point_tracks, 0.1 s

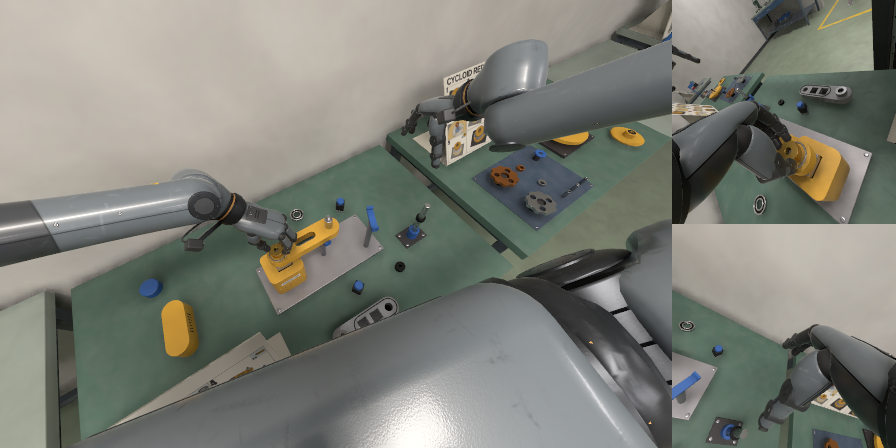R 196 -181 548, 0 53 85, -34 -80 49, 96, tips 17 -13 122, 29 106 123, 6 107 125, -13 40 67. L -145 57 578, 0 53 84, -100 2 -1, 25, tips 17 -25 124, 25 -68 125, 6 -65 124, -13 -42 57. Base. Camera 713, 0 -53 -85
0: (440.1, 92.0, 0.446)
1: (434.3, 161.0, 0.519)
2: (408.0, 128.6, 0.577)
3: (0.017, -0.013, 0.122)
4: (0.029, 0.106, 0.123)
5: (0.006, 0.107, 0.125)
6: (-0.013, 0.040, 0.067)
10: (262.0, 219.2, 0.477)
11: (265.4, 246.6, 0.578)
12: (284.2, 246.3, 0.578)
13: (0.017, -0.025, 0.124)
14: (0.025, -0.068, 0.125)
15: (0.006, -0.065, 0.124)
16: (-0.013, -0.042, 0.057)
base: (0.000, 0.000, 0.000)

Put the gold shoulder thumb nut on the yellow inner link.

0: (440.0, 92.0, 0.446)
1: (434.3, 161.0, 0.519)
2: (407.9, 128.6, 0.577)
10: (262.6, 220.7, 0.481)
11: (268.9, 247.5, 0.582)
12: (281.6, 247.3, 0.583)
13: (0.018, -0.042, 0.120)
14: (0.024, -0.060, 0.123)
15: (0.006, -0.059, 0.122)
16: (-0.013, -0.041, 0.057)
